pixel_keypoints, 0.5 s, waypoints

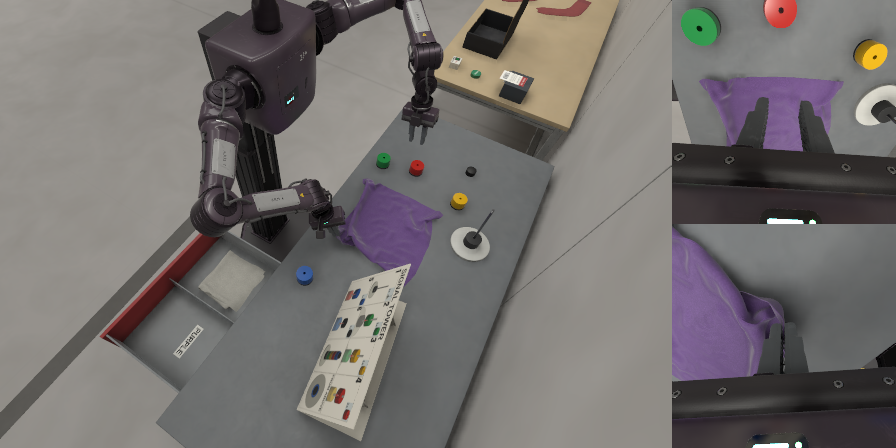R -1 29 1247, 29 50 82, -96 18 22, 2. L 283 -297 1263, 6 66 75, 86 35 -38, 30. Base. Camera 1937, 3 -53 -85

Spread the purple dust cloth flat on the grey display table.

R462496519487512507480518514 L583326500586375500573369500 B500500500
